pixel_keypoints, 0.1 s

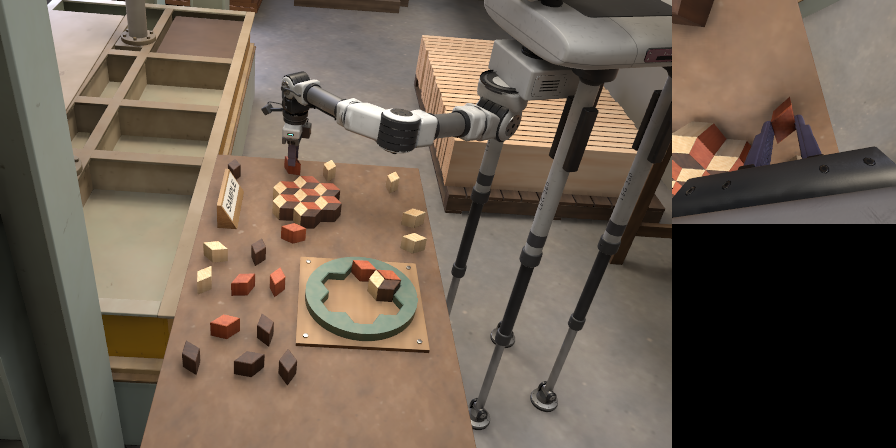R -122 -187 1873, -8 80 59, 15 -58 80, 30. Base. Camera 1020, 9 -80 -59

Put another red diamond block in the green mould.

R458345500456403506457398494 B500500500
